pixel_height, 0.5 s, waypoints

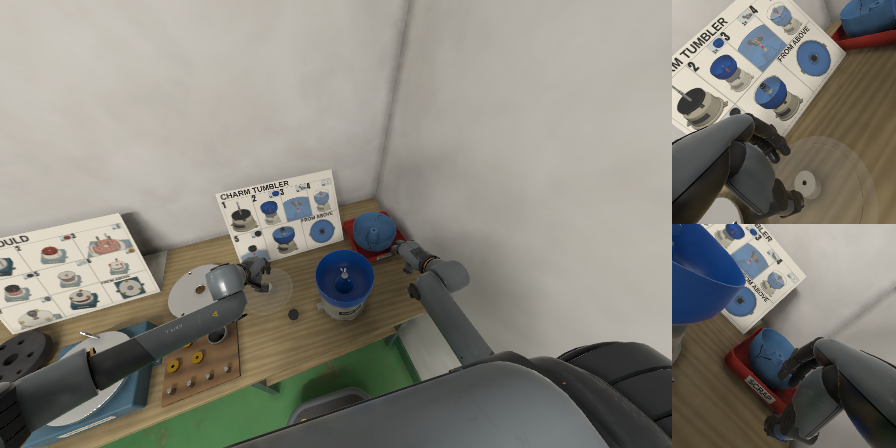R 221 654 410, 1 95 31, -40 -28 87, 46, tips 17 15 123, 26 78 124, 6 78 124, -13 40 67. L -246 688 357, 0 100 -1, -4 -1 -100, 47, tips 17 -15 124, 26 -78 125, 6 -79 124, -13 -40 67. Base. Head -14 49. Camera 771, 0 75 66, 100 0 0

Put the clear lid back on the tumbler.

R400260117500500500501t500500500i500500500m500499500r500500499 L266287027500500500499t500500500i500500500r500500500
